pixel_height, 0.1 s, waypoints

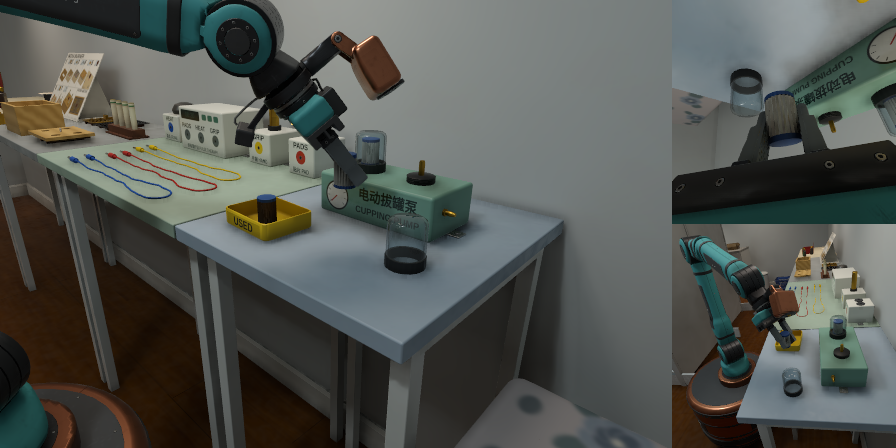R 26 155 602, 60 79 15, -24 0 97, 31. Camera 275, 0 36 93, 100 -1 0

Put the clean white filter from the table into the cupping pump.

R393139155501482500496
